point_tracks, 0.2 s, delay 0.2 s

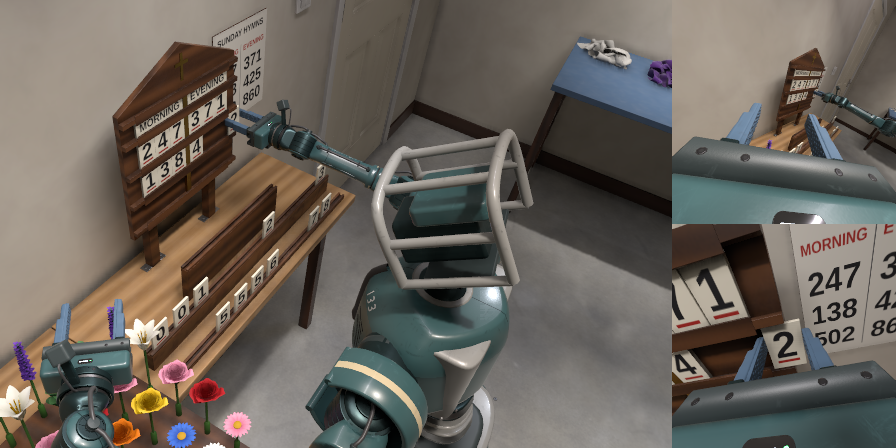R -267 -283 1562, -88 -39 29, 47 -56 68, 49. L -363 130 871, -23 -67 71, 96 -6 26, 62. Base. Camera 1212, 13 -72 -68
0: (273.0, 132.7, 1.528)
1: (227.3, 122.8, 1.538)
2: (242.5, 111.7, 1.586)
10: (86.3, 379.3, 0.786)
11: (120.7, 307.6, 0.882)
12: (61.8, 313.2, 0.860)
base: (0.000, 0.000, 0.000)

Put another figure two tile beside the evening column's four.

0: (265.4, 140.6, 1.504)
1: (217.3, 131.0, 1.508)
2: (236.5, 117.1, 1.565)
10: (86.2, 379.6, 0.786)
11: (120.6, 307.8, 0.881)
12: (61.7, 313.4, 0.860)
